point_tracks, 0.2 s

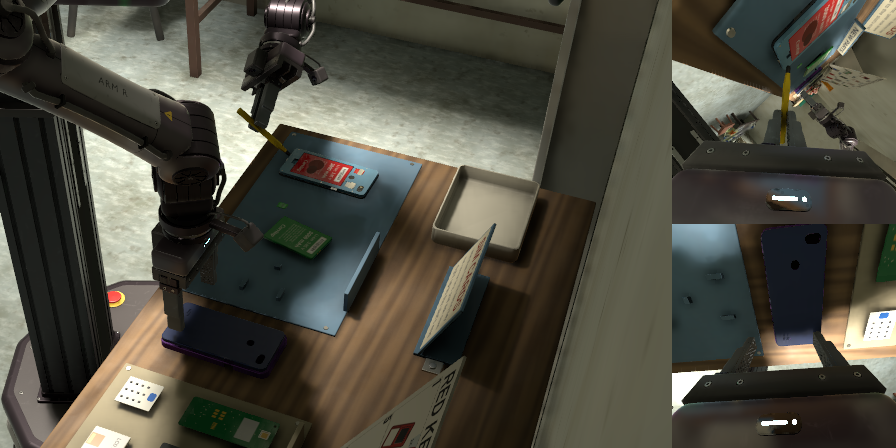R -188 97 1293, -5 75 65, -36 60 -72, 82. L -121 -162 1553, -20 87 -44, 59 -25 -76, 8. Base. Camera 1741, 4 -76 -65
0: (187.5, 227.9, 1.214)
1: (209.1, 272.0, 1.329)
2: (173.2, 322.8, 1.256)
10: (275.6, 59.6, 1.607)
11: (262.9, 117.4, 1.543)
12: (253.3, 123.3, 1.564)
base: (0.000, 0.000, 0.000)

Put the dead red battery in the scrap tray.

0: (206.8, 202.4, 1.238)
1: (222.8, 253.0, 1.345)
2: (195.9, 290.4, 1.289)
10: (275.9, 59.7, 1.607)
11: (261.8, 118.3, 1.546)
12: (255.1, 122.5, 1.561)
